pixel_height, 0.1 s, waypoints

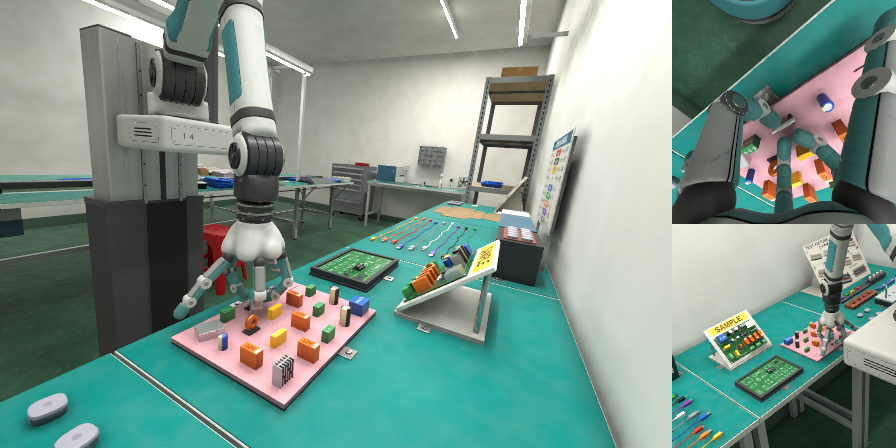R -126 263 494, 0 100 0, 87 0 -50, 21, tips 0 -19 133, 113 -37 129, 11 15 132, -11 15 132, -112 -36 129. Base. Camera 275, 2 22 98, 100 -9 0

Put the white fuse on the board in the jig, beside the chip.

R252303007500499500501t500500501i500500500m499500500r500500500l500500500 B500500500
